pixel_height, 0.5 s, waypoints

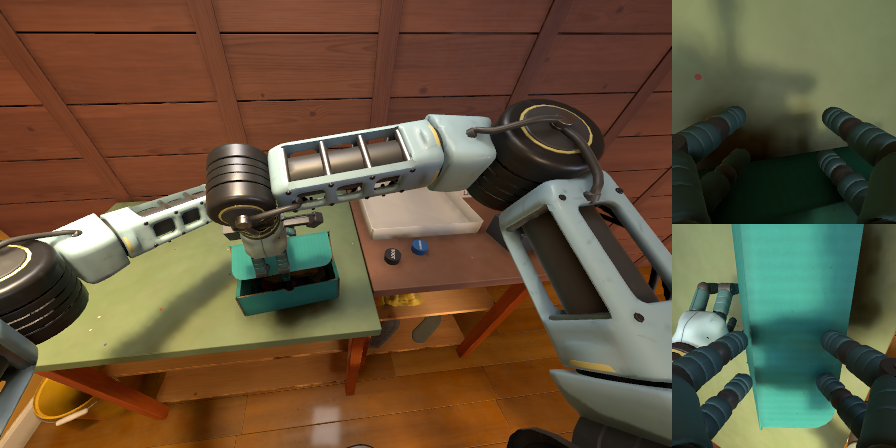R -121 319 303, -10 89 45, 20 46 -87, 51, tips 19 -33 131, 19 34 131, -19 34 131, -19 -33 131. L -162 456 468, 19 93 31, 96 -25 15, 54, tips 19 35 131, 19 -35 131, -19 -35 131, -19 34 131. Base. Head -13 40. Camera 510, 0 65 76, 100 0 0

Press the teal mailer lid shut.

R276257148495499499499i500500500m500500500r500500500 L279239053500500500501t500500500i500500500m500500500r500500500 B500500500
